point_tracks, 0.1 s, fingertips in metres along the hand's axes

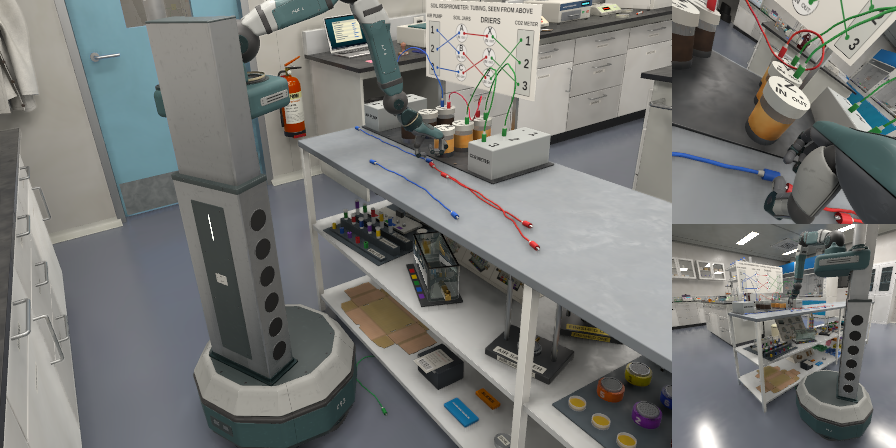R 307 -214 1769, 8 84 53, 100 -10 1, 12, tips 17 28 106, 18 66 107, 6 44 74. Base. Camera 1437, -8 -89 -44
0: (430.2, 122.4, 1.705)
1: (424.6, 157.6, 1.769)
2: (434.4, 156.7, 1.769)
3 thumb: (0.017, 0.028, 0.106)
4 index: (0.018, 0.066, 0.107)
5 middle: (0.006, 0.044, 0.074)
base: (0.000, 0.000, 0.000)

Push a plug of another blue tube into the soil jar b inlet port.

0: (428.9, 124.9, 1.715)
1: (423.4, 159.9, 1.779)
2: (433.0, 158.9, 1.779)
3 thumb: (0.018, 0.028, 0.106)
